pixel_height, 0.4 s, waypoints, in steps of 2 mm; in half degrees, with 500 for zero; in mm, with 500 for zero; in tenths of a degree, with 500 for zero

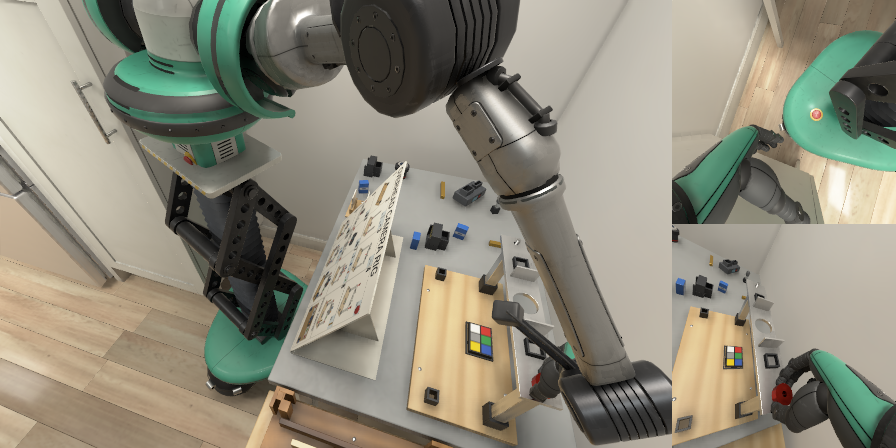R 313 467 142, 0 100 -1, 81 0 59, 22, tips 15 28 124, 23 64 125, 7 67 125, -10 41 64, -21 39 58. L -418 968 857, -46 76 -45, -65 -64 -41, 96, tips 15 12 123, 21 -106 124, 4 -106 125, -13 -107 122, -28 -104 102. Base. Camera 1484, 2 72 70, 100 -3 0

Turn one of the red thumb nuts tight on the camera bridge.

R546382509501599498484t503531488i499485495m499482493r500500496l501501497 L230236258t500500500i500500500m500500500 B500500500
